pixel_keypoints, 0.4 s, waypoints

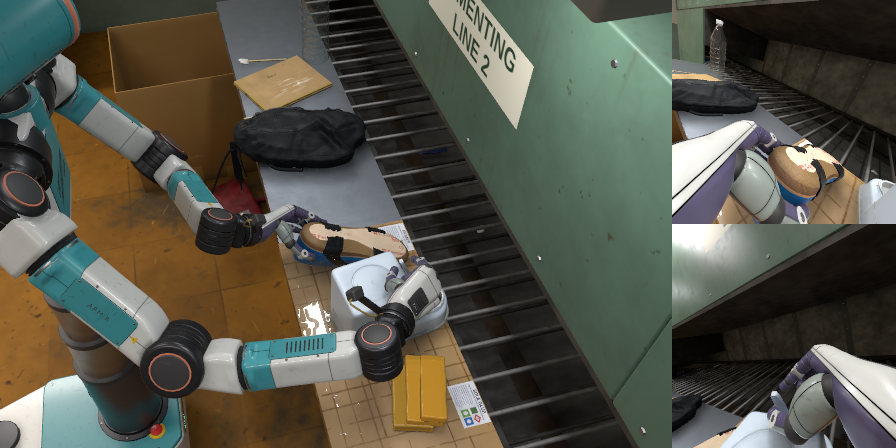R 126 76 1176, -13 -30 94, 87 -49 -3, 10, tips 15 27 122, 15 68 123, 6 36 86, -8 32 78, -18 32 70. L -44 32 1347, 79 53 30, -24 73 -65, 71, tips 15 -5 122, 21 -95 122, 4 -87 123, -12 -84 120, -28 -85 106. Camera 1107, 1 -67 -75

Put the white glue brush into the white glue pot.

R591615456564580460581565460t500500500i500500500m500500500r500499499l500501500 L431476500474542504483502497t501483498i499515502m501503500r500501500l500500500
